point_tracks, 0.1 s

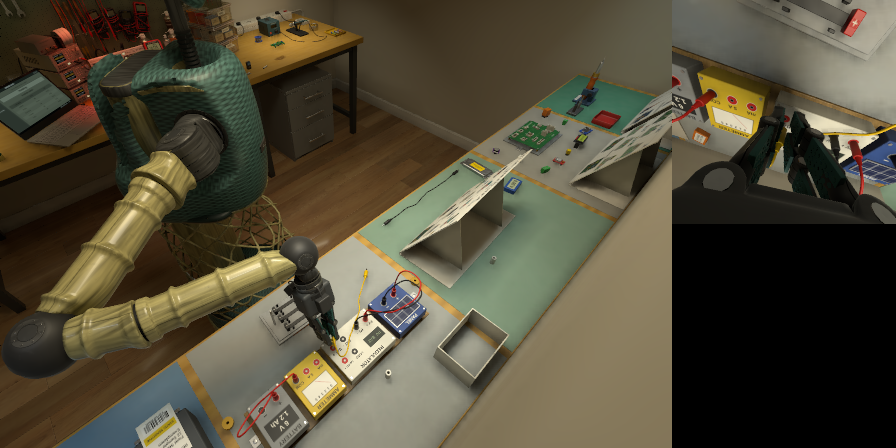R -23 272 856, 26 88 41, 74 -45 50, 11. Base. Camera 893, -3 -68 -73
0: (312.2, 293.9, 0.807)
1: (321.0, 335.9, 0.848)
2: (330.5, 328.3, 0.864)
base: (0.000, 0.000, 0.000)

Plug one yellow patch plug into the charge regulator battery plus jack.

0: (313.1, 294.9, 0.813)
1: (322.7, 335.6, 0.856)
2: (328.8, 330.8, 0.866)
